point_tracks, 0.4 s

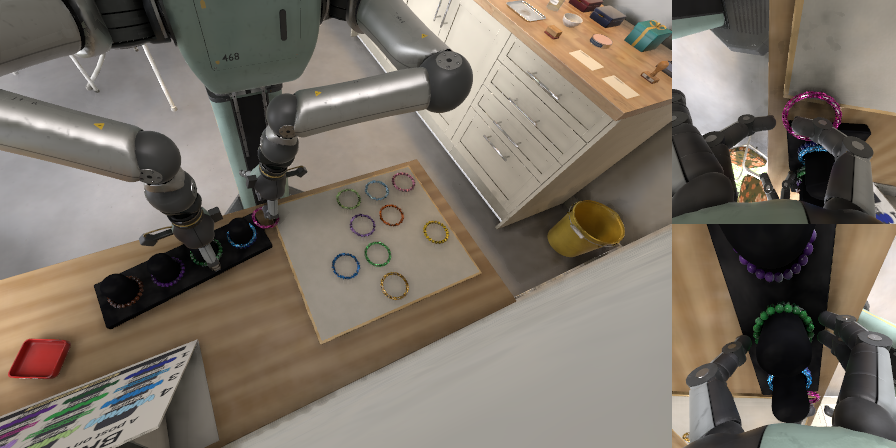R -299 57 710, -11 48 87, -53 -77 36, 78, tips 0 -48 145, 23 47 147, 0 47 147, -23 99 132. L -191 -50 799, -34 47 81, 41 85 -32, 16, tips 0 18 129, 23 -102 129, 0 -16 131, -23 -103 129. Base. Camera 713, 9 -50 -86
0: (191.1, 222.3, 0.606)
1: (214.7, 264.6, 0.692)
2: (198.8, 231.1, 0.728)
3: (0.000, -0.048, 0.145)
4: (0.023, 0.047, 0.147)
5: (0.000, 0.047, 0.147)
6: (-0.023, 0.099, 0.132)
10: (269.3, 176.7, 0.701)
11: (264.2, 209.9, 0.793)
12: (259.6, 198.4, 0.805)
13: (0.000, 0.018, 0.129)
14: (0.023, -0.102, 0.129)
15: (0.000, -0.016, 0.131)
16: (-0.023, -0.103, 0.129)
base: (0.000, 0.000, 0.000)

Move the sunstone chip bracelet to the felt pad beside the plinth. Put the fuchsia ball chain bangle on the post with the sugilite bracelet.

0: (197.1, 208.8, 0.587)
1: (219.5, 254.6, 0.673)
2: (202.7, 220.2, 0.709)
3: (0.000, -0.049, 0.145)
4: (0.023, 0.048, 0.147)
5: (0.000, 0.048, 0.146)
6: (-0.023, 0.102, 0.129)
10: (304.3, 175.7, 0.702)
11: (296.4, 207.2, 0.798)
12: (294.1, 195.1, 0.812)
